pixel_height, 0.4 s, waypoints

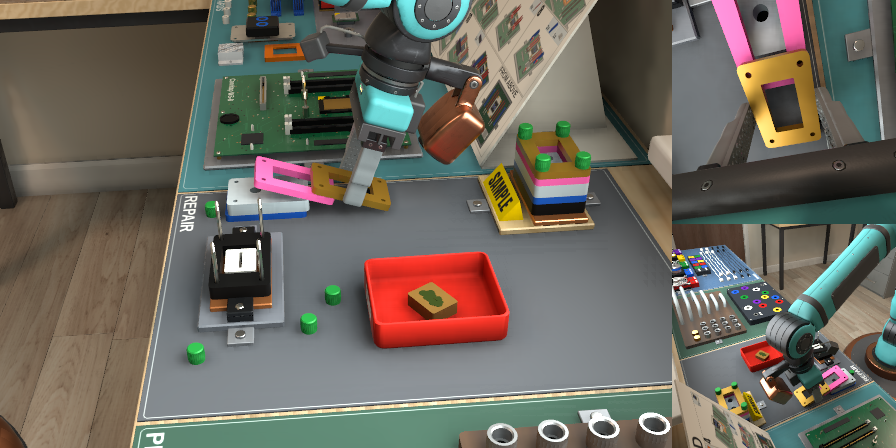R 4 478 825, -32 95 -3, -6 1 100, 57. Camera 506, -2 55 84, 100 3 0

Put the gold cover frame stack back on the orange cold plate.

R351171037500500499490
